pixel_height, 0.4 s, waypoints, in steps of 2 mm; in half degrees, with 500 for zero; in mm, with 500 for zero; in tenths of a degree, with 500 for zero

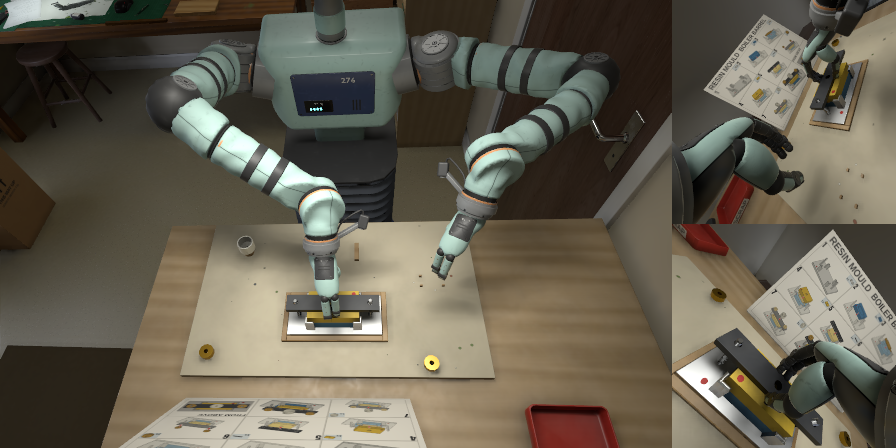R -55 718 339, 0 100 -2, -2 -2 -100, 26, tips 14 22 104, 20 60 105, 6 60 105. L 157 654 380, -1 100 1, 51 0 86, 27, tips 12 -20 104, 20 -59 105, 6 -59 106. Base. Camera 1683, -5 81 59, 100 7 0

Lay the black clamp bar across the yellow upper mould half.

R331300482501500499504t500498500i500503500m500503500 L440297499500461500513t500506501i500494500m500494500 B500500500
